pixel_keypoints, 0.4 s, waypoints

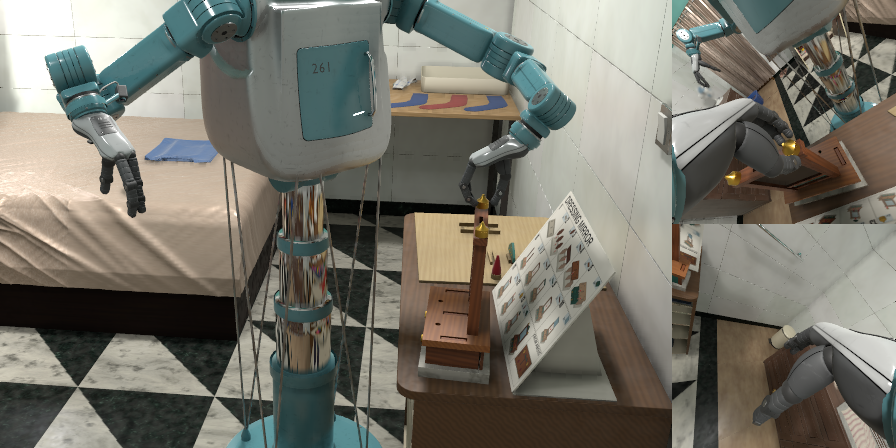R -355 -45 1263, -1 92 38, 65 30 -70, 96, tips 15 -12 123, 21 106 124, 4 106 125. L 297 -50 1537, -4 93 38, 100 3 5, 28, tips 15 -25 124, 24 -69 125, 6 -67 125. Base. Camera 832, 1 -93 -38

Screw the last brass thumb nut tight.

R278353500t500500500i500500500 L652374502655457510637464490t500500500m501498500 B500500500
